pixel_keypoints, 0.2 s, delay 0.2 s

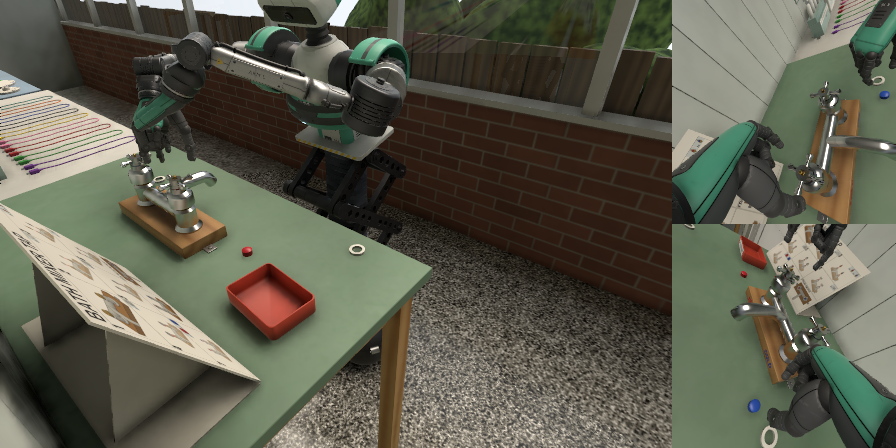R -457 -190 1070, 4 82 57, 6 57 -82, 27, tips 15 17 124, 15 76 125, 6 43 74, -10 40 66, -21 39 60. L -335 -136 803, 4 82 57, 100 -6 1, 49, tips 15 -3 124, 15 -91 125, 6 -43 74, -10 -40 66, -21 -39 60. Base. Camera 1380, -4 -82 -56

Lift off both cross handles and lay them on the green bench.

R295286410315354421307367411t500500500i500500500m500500499r500500500l500500500 L318327519348413516323415518t500490500i500511500m500499501r500500500l500500500 B500500500
